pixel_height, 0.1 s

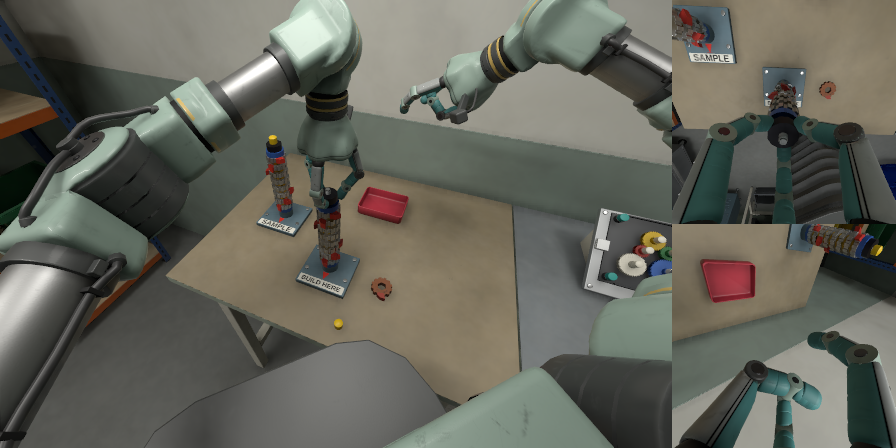R 175 238 557, -47 71 52, -47 -71 53, 55, tips 0 28 102, 34 19 147, -35 20 147. L -14 317 388, -1 100 -1, 99 1 16, 27, tips 0 21 145, 19 -11 145, -19 -11 146. Base. Head -22 45. Camera 550, 0 71 70, 100 0 0

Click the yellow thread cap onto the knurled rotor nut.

R420111312500500500501t500500499i500500500m500500500 L327192236500500500486t500492497i490506495m511506494 B500500500 E501500
